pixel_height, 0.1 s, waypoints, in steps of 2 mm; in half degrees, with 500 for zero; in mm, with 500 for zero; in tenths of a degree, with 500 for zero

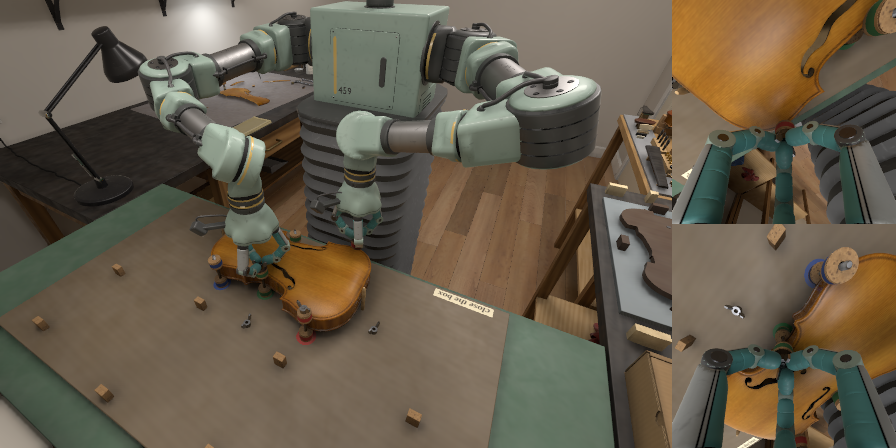R -153 476 467, 0 100 0, 28 0 96, 8, tips 0 -12 132, 9 7 133, -10 8 130. L 43 475 547, -1 100 0, -83 0 55, 3, tips 0 11 132, 4 -10 131, -6 -3 126. Base. Camera 1392, 0 62 78, 100 0 0

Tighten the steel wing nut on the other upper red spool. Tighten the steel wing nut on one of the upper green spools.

R259265457500556500492t501516487i483483480m504491497 L356237458500557499497t500486489i485515483m508505493 B500500500
